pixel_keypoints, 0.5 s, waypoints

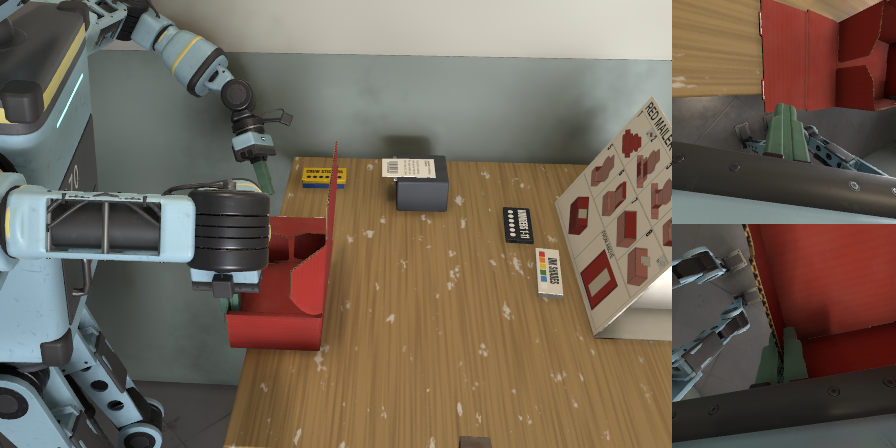R -180 160 1296, 1 82 57, 100 3 -6, 3. L -145 -72 1589, 30 95 -4, -29 5 -95, 0. Base. Camera 917, -1 -82 -58

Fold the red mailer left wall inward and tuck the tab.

R390555500389635500405637500 L415382522430460520433460520
